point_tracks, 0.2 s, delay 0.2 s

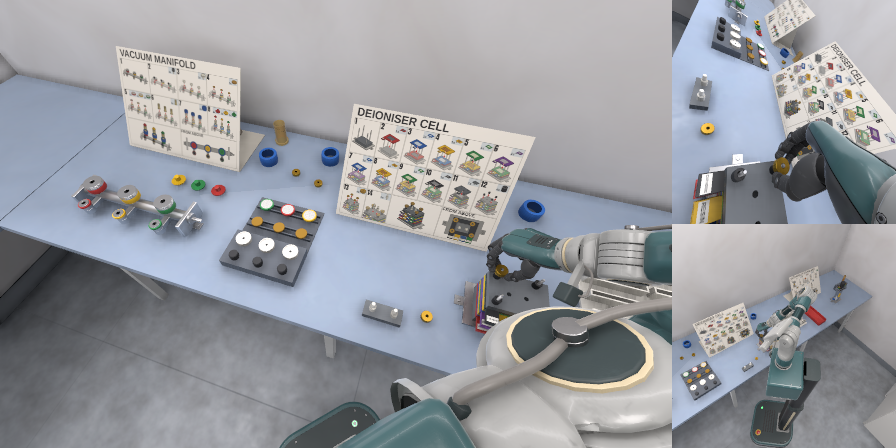R 346 97 642, 1 57 82, -60 -66 46, 16, tips 14 30 124, 24 61 125, 5 62 125, -10 43 56, -22 42 51. Base. Head -27 55. Camera 718, 0 -57 -82
0: (530.7, 239.2, 0.543)
1: (508.3, 275.6, 0.634)
2: (493.7, 263.0, 0.651)
3: (0.014, 0.030, 0.124)
4: (0.024, 0.061, 0.125)
5: (0.005, 0.062, 0.125)
6: (-0.010, 0.043, 0.056)
7: (-0.022, 0.042, 0.051)
base: (0.000, 0.000, 0.000)
head: (-0.468, 0.960)

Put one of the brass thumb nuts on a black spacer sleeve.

0: (531.0, 239.6, 0.545)
1: (502.5, 274.3, 0.637)
2: (500.0, 265.1, 0.649)
3: (0.017, 0.052, 0.117)
4: (0.022, 0.049, 0.120)
5: (0.006, 0.052, 0.121)
6: (-0.010, 0.042, 0.056)
7: (-0.021, 0.042, 0.051)
